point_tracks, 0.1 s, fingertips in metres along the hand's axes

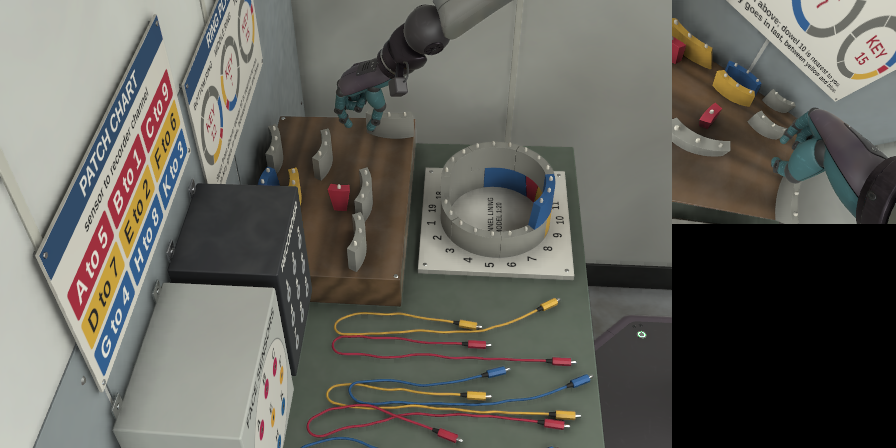R 42 -180 1536, 5 65 76, -97 -16 19, 14, tips 16 27 124, 15 68 126, 7 43 74, -10 41 66, -21 40 59. Base. Camera 1064, -7 -70 -71
0: (356.8, 69.1, 1.445)
1: (367.9, 123.1, 1.533)
2: (349.6, 120.6, 1.539)
3 thumb: (0.016, 0.027, 0.124)
4 index: (0.015, 0.068, 0.126)
5 middle: (0.007, 0.043, 0.074)
6 ring: (-0.010, 0.041, 0.066)
7 little: (-0.021, 0.040, 0.059)
base: (0.000, 0.000, 0.000)

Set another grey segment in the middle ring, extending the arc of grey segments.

0: (328.9, 71.4, 1.446)
1: (341.8, 119.3, 1.544)
2: (323.6, 118.8, 1.547)
5 middle: (0.006, 0.043, 0.074)
